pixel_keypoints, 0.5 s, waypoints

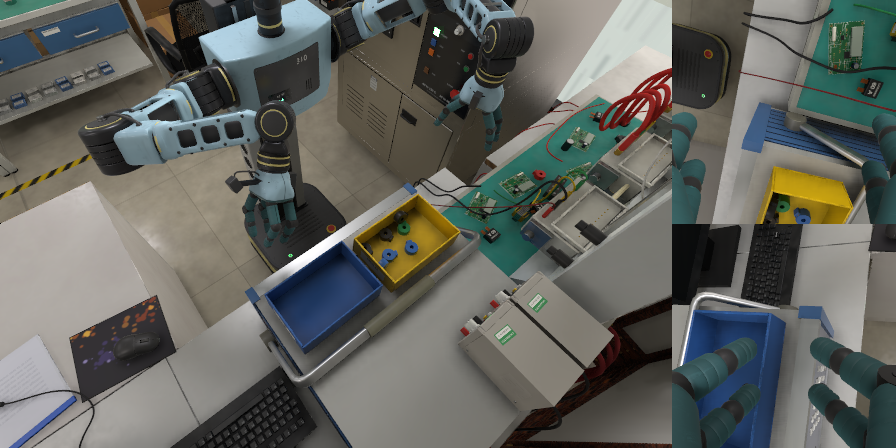R -135 20 697, -14 91 39, -69 -37 62, 34, tips 19 -25 131, 19 25 131, -19 25 131, -19 -25 131. L 310 -226 827, -1 52 86, 80 52 -30, 112, tips 19 66 131, 19 -66 131, -19 -66 131, -19 66 131. Camera 976, 1 -52 -85

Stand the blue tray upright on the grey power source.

R422410480427508480411491485i500500500m500500500r500500500 L648292501654375500604339501t500500500i500500500m500500500r500500500
